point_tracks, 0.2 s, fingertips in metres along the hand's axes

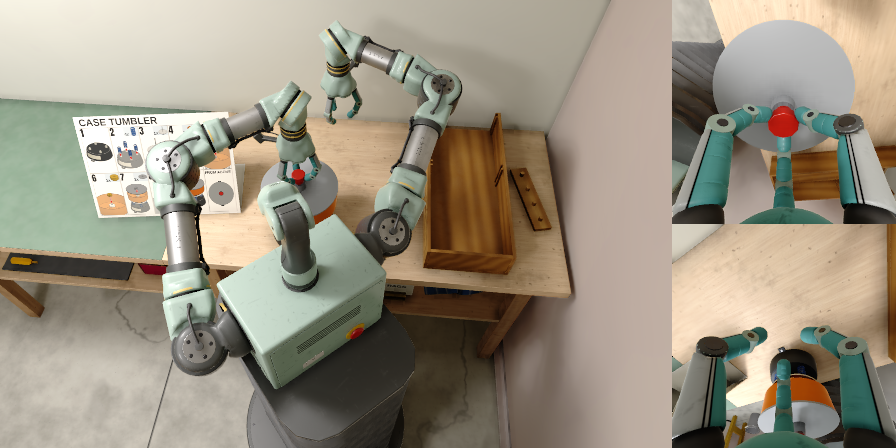R 8 -311 1435, 2 56 83, 48 72 -50, 44, tips 0 -30 147, 26 15 147, -26 15 146. L -94 -124 1289, 1 56 83, -28 -79 54, 29, tips 0 22 146, 20 -12 146, -19 -11 146. Base. Camera 1238, -2 -56 -83
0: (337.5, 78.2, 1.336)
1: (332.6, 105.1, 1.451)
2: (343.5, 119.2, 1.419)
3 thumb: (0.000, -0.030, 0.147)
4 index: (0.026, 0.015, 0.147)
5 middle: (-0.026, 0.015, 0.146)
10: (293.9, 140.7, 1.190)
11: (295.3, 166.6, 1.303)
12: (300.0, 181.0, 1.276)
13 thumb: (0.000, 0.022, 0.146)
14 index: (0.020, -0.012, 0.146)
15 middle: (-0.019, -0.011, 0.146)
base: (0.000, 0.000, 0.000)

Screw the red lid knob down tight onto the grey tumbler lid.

0: (337.4, 78.2, 1.336)
1: (332.5, 105.1, 1.452)
2: (343.6, 119.3, 1.420)
5 middle: (-0.027, 0.015, 0.146)
10: (294.1, 141.5, 1.191)
11: (300.4, 169.5, 1.300)
12: (295.0, 179.3, 1.282)
13 thumb: (0.000, 0.008, 0.140)
14 index: (0.002, -0.002, 0.136)
15 middle: (0.001, 0.000, 0.135)
